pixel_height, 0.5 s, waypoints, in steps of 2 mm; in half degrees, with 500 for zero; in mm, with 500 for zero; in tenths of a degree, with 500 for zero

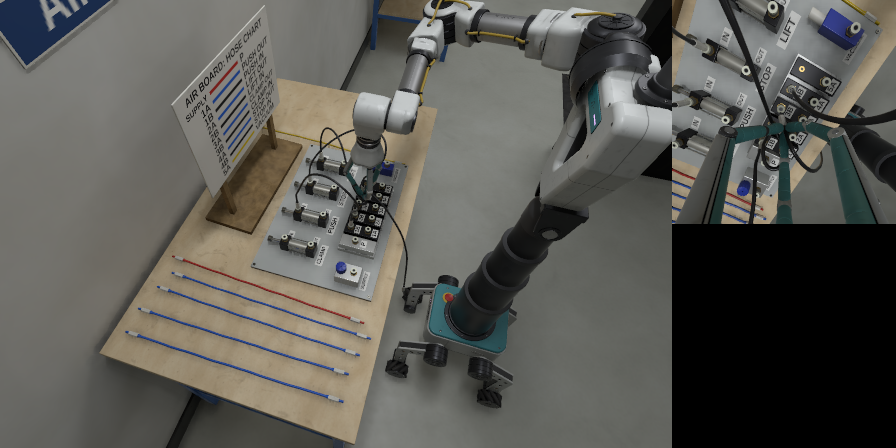R 75 866 694, 0 100 0, 94 0 -33, 4, tips 0 -7 199, 8 5 200, -7 5 200. Base. Camera 1841, 0 83 56, 100 1 0

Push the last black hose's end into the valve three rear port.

R363192487500500500496t500504498i493495497m509494496 B500500500
